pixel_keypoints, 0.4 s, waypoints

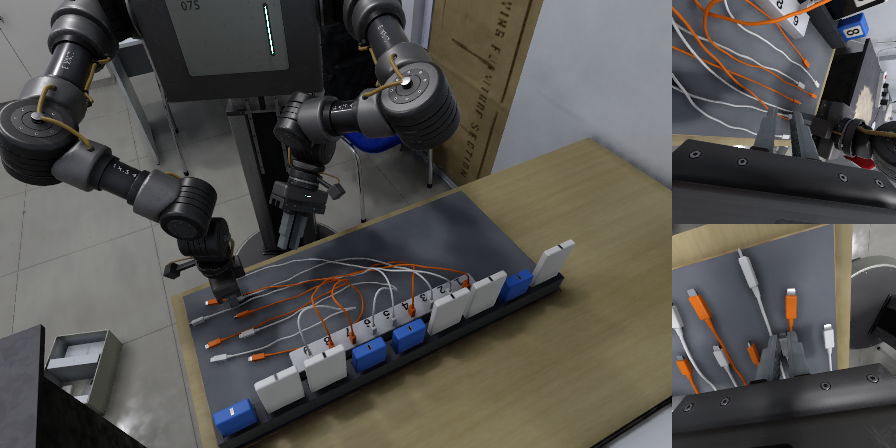R -227 163 888, 5 67 74, -42 -66 63, 11. L -98 39 845, -25 96 15, -72 -8 -69, 19. Base. Camera 1529, -5 -67 -74

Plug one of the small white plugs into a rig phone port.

R379555485396610491393599484 L456436496 B500500500
